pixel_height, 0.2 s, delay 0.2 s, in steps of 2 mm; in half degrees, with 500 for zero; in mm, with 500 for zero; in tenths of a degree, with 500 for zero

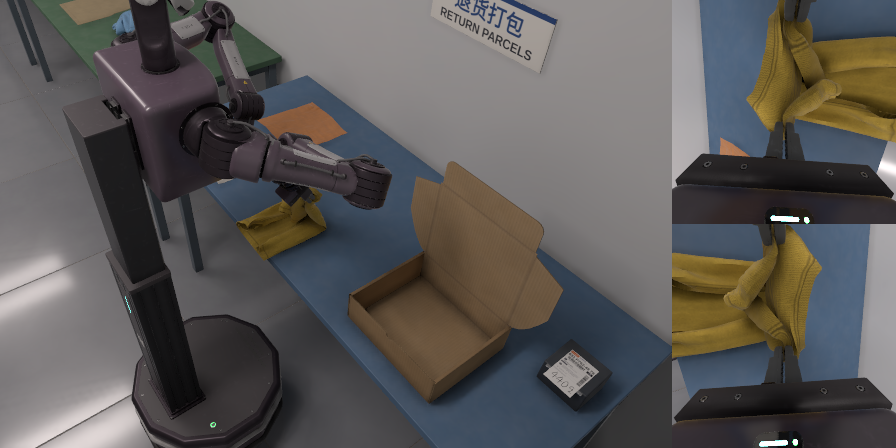R -40 1085 1214, 35 85 40, 67 -53 52, 3. L -128 1085 1330, 48 84 23, -67 53 -52, 3. Base. Camera 2042, 2 70 71, 100 -4 0

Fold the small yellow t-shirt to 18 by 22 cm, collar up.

R305199476502500498503 L278173476502500498497 B500500500
